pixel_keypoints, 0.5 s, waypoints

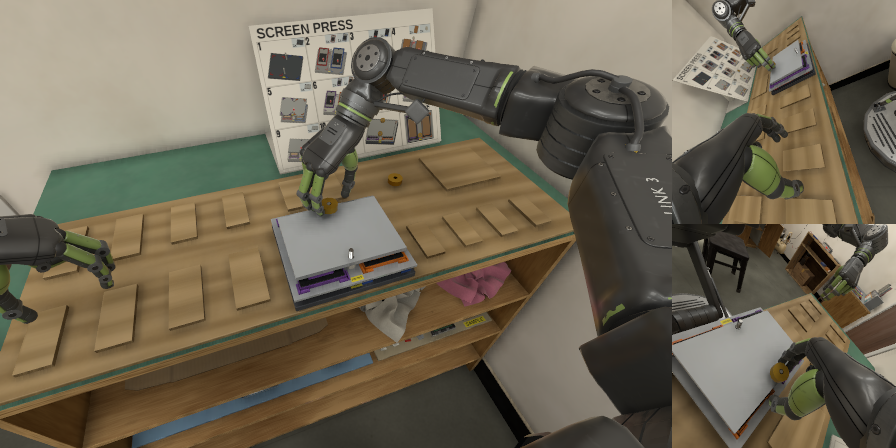R -7 -46 585, 0 70 71, -77 45 -44, 48, tips 15 17 124, 25 80 126, 7 81 126, -10 41 66, -21 39 59. L -338 88 414, 0 70 72, -77 46 -45, 70, tips 15 -5 125, 24 -89 125, 6 -90 125, -10 -40 66, -22 -39 59. Base. Head -19 46. Camera 465, 0 -70 -72

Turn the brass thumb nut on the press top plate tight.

R504357540517436532490456538t500500500i498493499m500496500r500500500l500500500 L162505502t500500500i500500500m500500500r500500500l500500500 B500500500
